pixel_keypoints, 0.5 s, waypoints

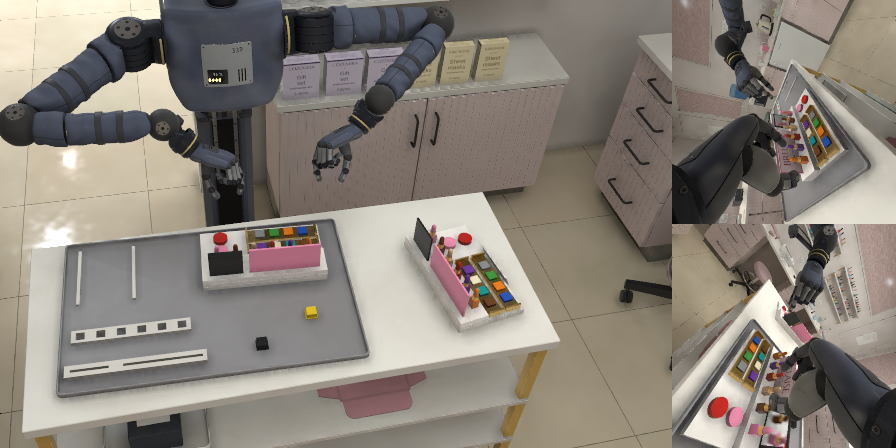R -258 -77 1879, 17 89 42, 98 -20 3, 24, tips 15 19 124, 15 74 126, 7 44 74, -10 40 65, -22 39 59. L -14 -117 1936, -8 97 21, 97 2 26, 25, tips 15 -19 124, 15 -75 126, 6 -43 74, -10 -41 65, -21 -39 59. Base. Camera 1468, 5 -70 -71

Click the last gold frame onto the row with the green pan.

R377378498379451498400445498t500500500m500500500r500500501l500500500 L500352499505425499488424499t500500500i500500500m500500499r500501501l500500500 B500500500
